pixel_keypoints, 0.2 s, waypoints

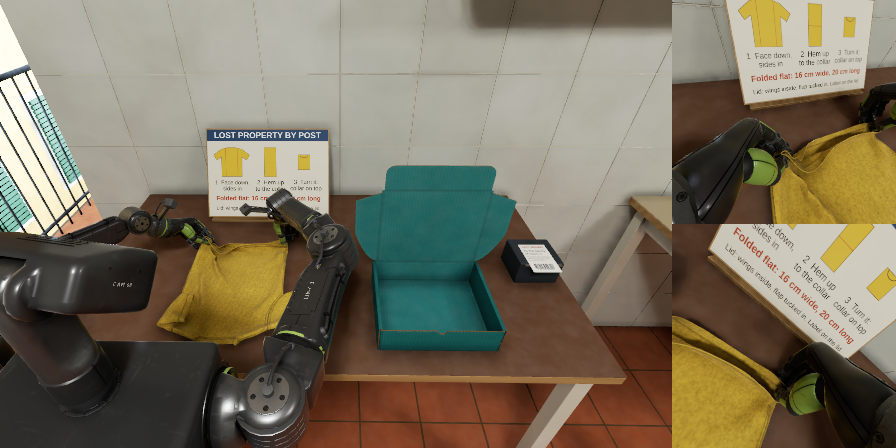R -166 55 1176, 0 85 53, -5 -53 85, 6, tips 14 38 123, 22 58 125, 4 60 125, -12 58 122, -28 60 109. L -396 61 1139, 62 68 40, -2 52 -86, 0, tips 15 -53 118, 23 -60 127, 4 -56 126, -12 -50 121, -27 -52 109. Base. Camera 1572, -1 -80 -60

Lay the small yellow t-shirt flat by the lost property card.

R444475503447529499448517510t502488502i500506501m500504500r500506500l500506500 L341488500t506474482i496528487m501513493r500500500l500500500 B500500500
